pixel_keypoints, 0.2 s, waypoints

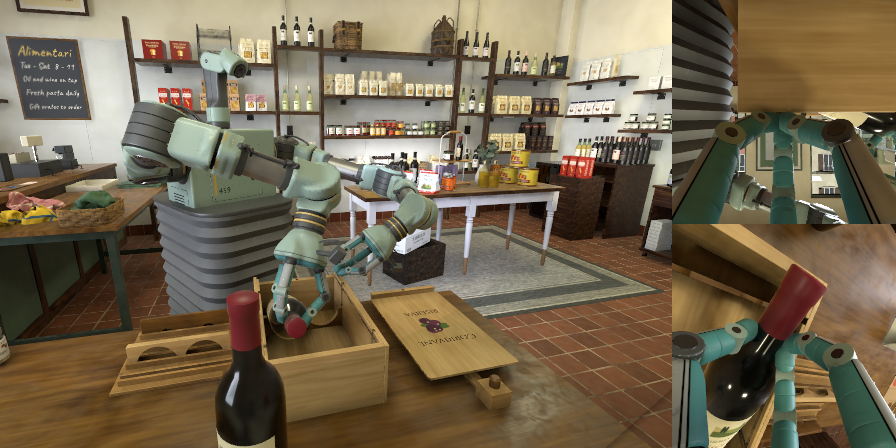R -87 157 611, -24 95 -19, -94 -27 -22, 14, tips 0 -34 146, 5 4 146, -5 4 145. L 14 113 858, -80 60 -5, 49 60 -64, 0, tips 0 2 144, 3 -7 147, -7 -5 146. Base. Camera 1282, 0 -96 -27

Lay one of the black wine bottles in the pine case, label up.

R471543504463646515438635510t500532486i468480467m530481470 L542526503511585487498558520t500475482i466525465m535522466 B500500500
